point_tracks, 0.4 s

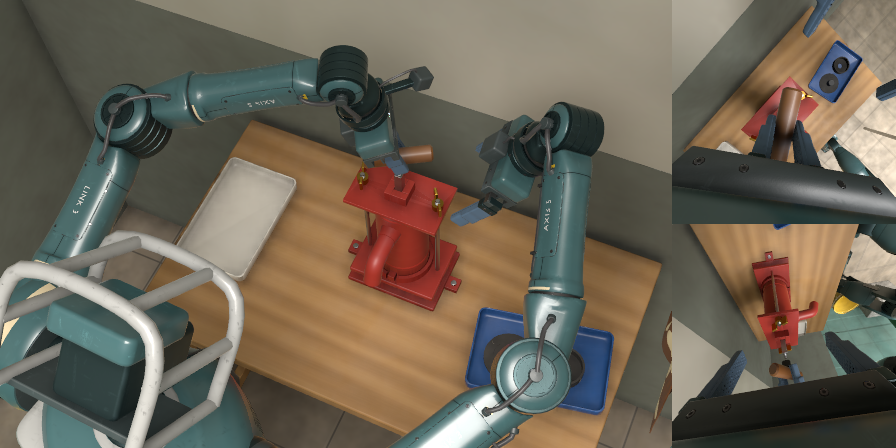R 192 -57 1386, -46 27 85, -35 82 -45, 110. L 89 -96 1427, 39 45 81, 7 86 -51, 24. Base. Camera 1532, -9 -50 -86
0: (526.1, 153.7, 1.284)
1: (486.0, 145.2, 1.415)
2: (459.1, 220.1, 1.357)
10: (367.2, 111.8, 1.330)
11: (398.8, 169.2, 1.416)
12: (395.7, 144.1, 1.438)
base: (0.000, 0.000, 0.000)

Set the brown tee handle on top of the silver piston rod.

0: (526.1, 153.8, 1.284)
1: (486.0, 145.3, 1.415)
2: (459.1, 220.1, 1.357)
10: (367.9, 117.2, 1.340)
11: (398.4, 167.2, 1.432)
12: (396.9, 155.5, 1.442)
